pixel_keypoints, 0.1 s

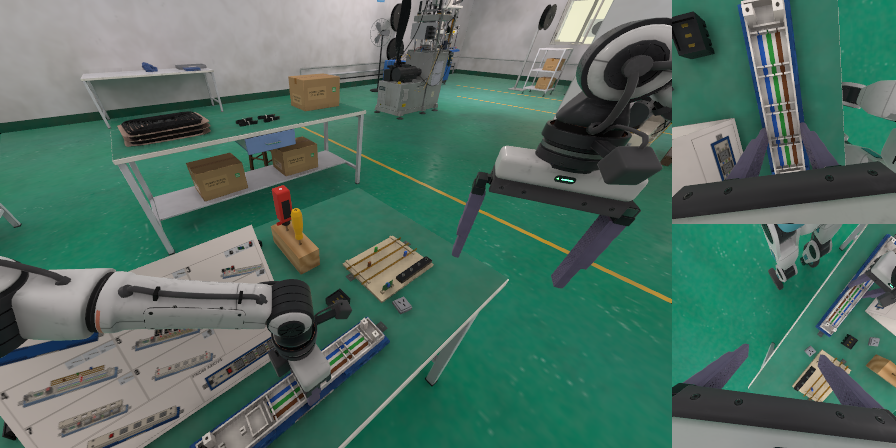R 263 58 382, 0 79 61, -90 -27 35, 128. L -64 319 499, 0 79 61, 59 49 -64, 57. Base. Camera 1387, 0 -79 -61

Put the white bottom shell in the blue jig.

R708454502 L463692506477757510459713497 B500500500
